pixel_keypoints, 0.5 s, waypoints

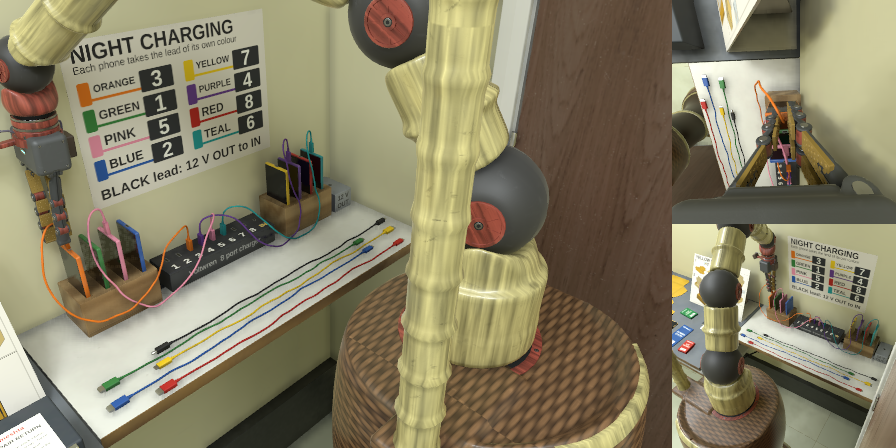R -461 12 956, -5 87 50, -72 -38 58, 11. Base. Camera 695, 0 -86 -51

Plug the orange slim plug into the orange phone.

R212421507229523507222514504 B500500500
